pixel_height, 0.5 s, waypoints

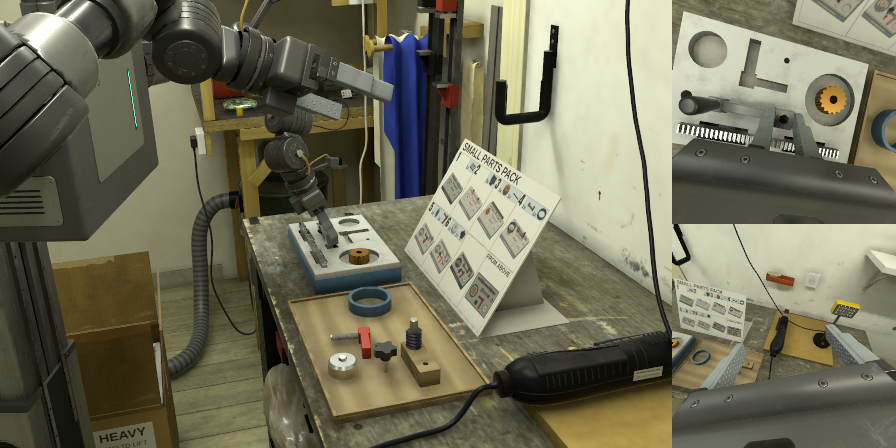R 14 188 843, 84 43 33, 48 -34 -81, 110. L -40 635 1520, 42 90 9, 25 -2 -97, 25. Camera 722, -2 38 93, 100 4 0

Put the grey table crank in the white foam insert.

R354100534 L328231083501500502475
